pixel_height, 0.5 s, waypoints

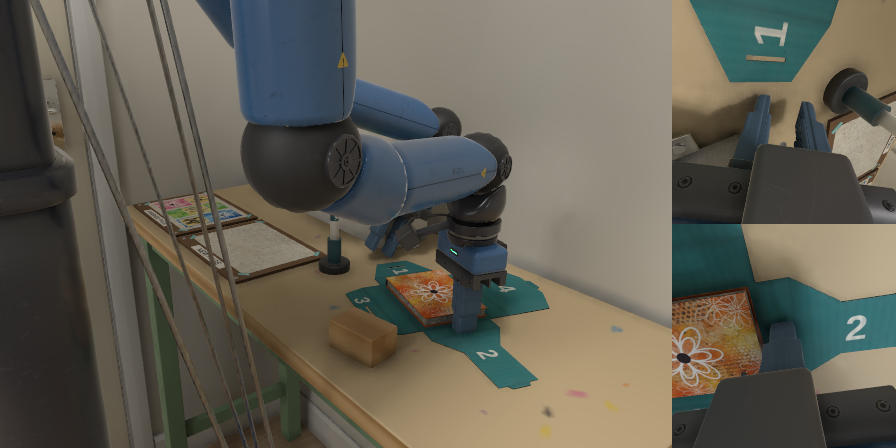R 177 396 698, 0 100 0, 35 0 -94, 0. L 79 383 943, -43 89 -16, -83 -46 -30, 26. Base. Camera 410, 0 34 94, 100 0 0

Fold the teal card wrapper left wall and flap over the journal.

R463326006499500501501 L380245025500500501500 B500500500
